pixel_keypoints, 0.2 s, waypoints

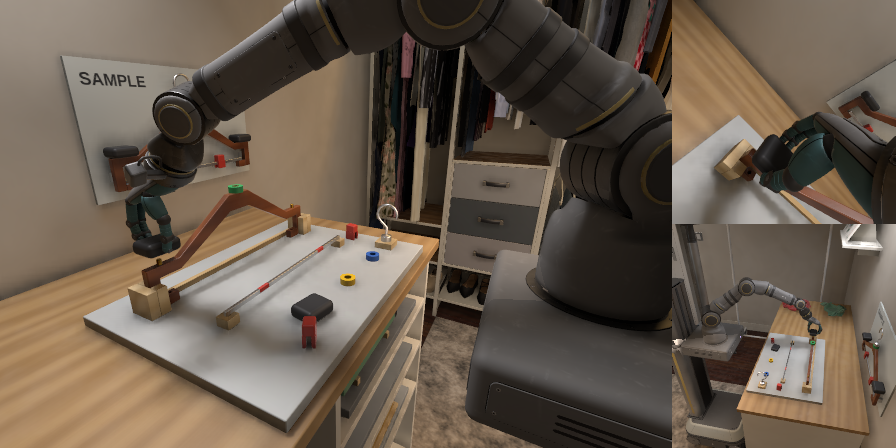R -279 27 522, 1 94 33, -87 -15 46, 42, tips 13 10 104, 18 64 105, 3 65 106. Base. Camera 1166, 0 -94 -33

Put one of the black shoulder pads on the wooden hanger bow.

R304414506329534511310526497t500512499i499492499m500497499 B500500500
